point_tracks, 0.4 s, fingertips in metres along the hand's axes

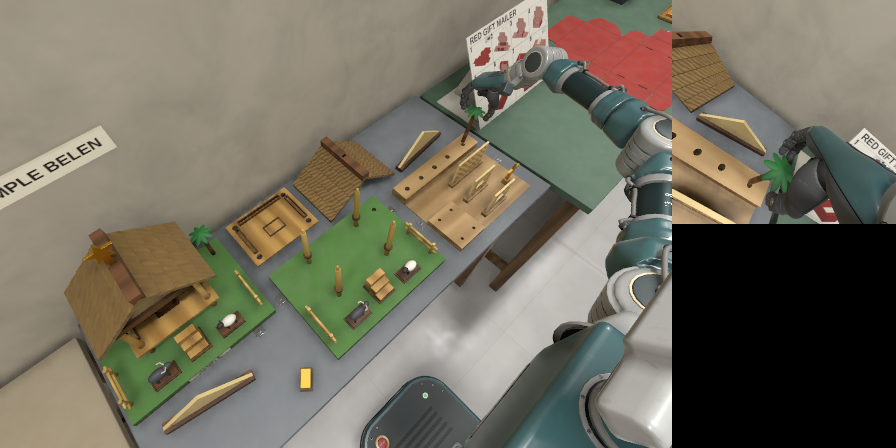R 396 -321 1028, 3 51 86, -66 -63 40, 54, tips 15 12 125, 24 81 125, 6 81 126, -9 41 58, -20 39 54. Base. Camera 897, -2 -51 -86
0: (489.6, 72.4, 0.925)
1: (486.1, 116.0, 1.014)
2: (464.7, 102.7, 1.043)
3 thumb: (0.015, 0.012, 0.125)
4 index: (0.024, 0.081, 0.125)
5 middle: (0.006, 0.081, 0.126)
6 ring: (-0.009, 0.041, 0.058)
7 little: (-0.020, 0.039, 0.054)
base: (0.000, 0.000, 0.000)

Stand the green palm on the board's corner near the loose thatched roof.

0: (474.8, 77.3, 0.891)
1: (470.3, 120.6, 0.983)
2: (453.0, 109.5, 1.006)
3 thumb: (0.015, 0.020, 0.124)
4 index: (0.023, 0.076, 0.125)
5 middle: (0.006, 0.077, 0.124)
6 ring: (-0.010, 0.041, 0.057)
